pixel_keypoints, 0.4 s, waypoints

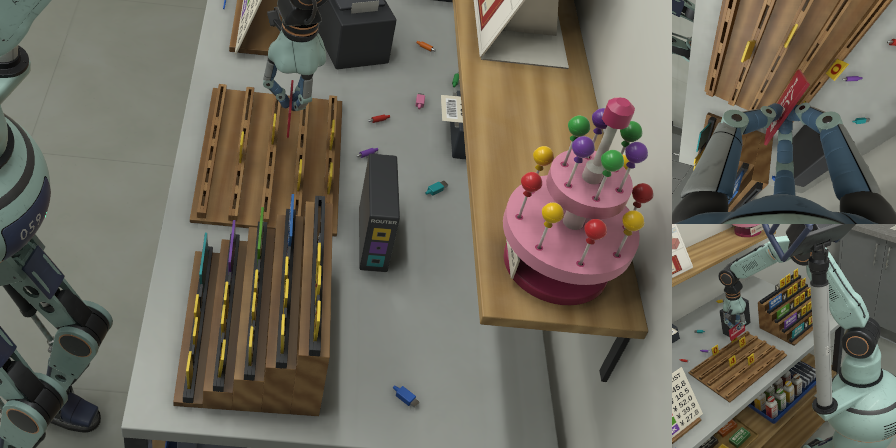R -75 -212 1730, -11 67 74, 99 9 6, 0, tips 0 -9 146, 6 4 145, -4 4 146. Base. Camera 2132, 11 -67 -73

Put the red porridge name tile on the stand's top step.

R484283420461367423494372424t500527483i470482472m529482471
